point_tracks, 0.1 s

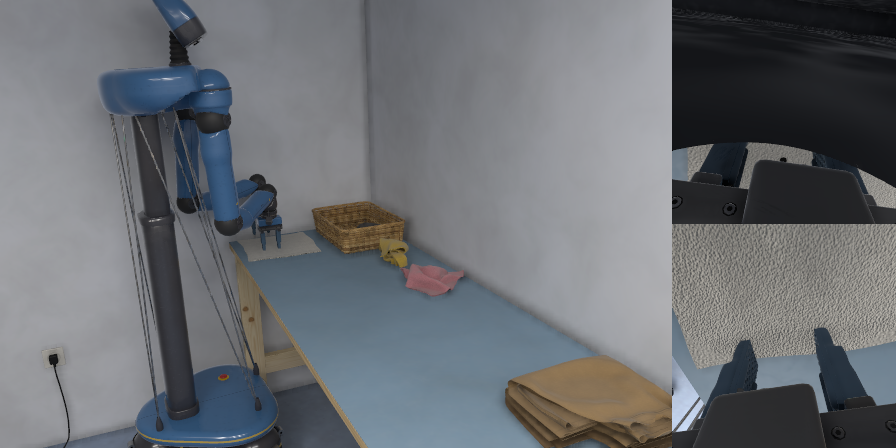R -265 90 2428, 5 96 27, 95 -12 27, 51. L -336 29 2656, 3 94 33, 96 -13 27, 52. Base. Camera 788, -5 -96 -28
0: (268.1, 216.8, 2.395)
1: (261.8, 246.1, 2.419)
2: (278.9, 243.8, 2.438)
10: (258.1, 204.0, 2.617)
11: (268.1, 228.5, 2.666)
12: (252.2, 230.6, 2.647)
base: (0.000, 0.000, 0.000)

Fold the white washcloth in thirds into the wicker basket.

0: (268.3, 219.6, 2.400)
1: (262.0, 248.9, 2.423)
2: (279.0, 246.5, 2.442)
10: (257.3, 206.8, 2.618)
11: (267.2, 231.3, 2.666)
12: (251.3, 233.4, 2.646)
